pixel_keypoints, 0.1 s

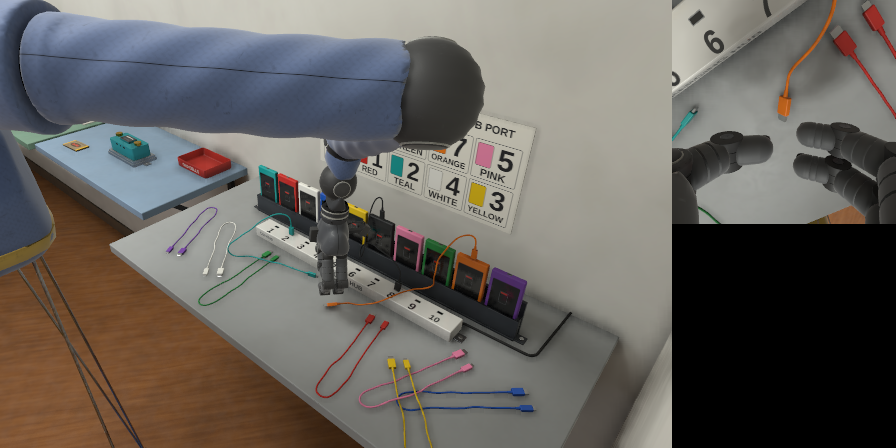R -22 137 1140, -10 85 52, 23 53 -82, 18, tips 0 -21 158, 15 19 160, -15 19 160. Base. Camera 1661, 1 -84 -54

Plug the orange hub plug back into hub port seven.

R497527506491581510495600503t500494500i500505500m500506500 B500500500
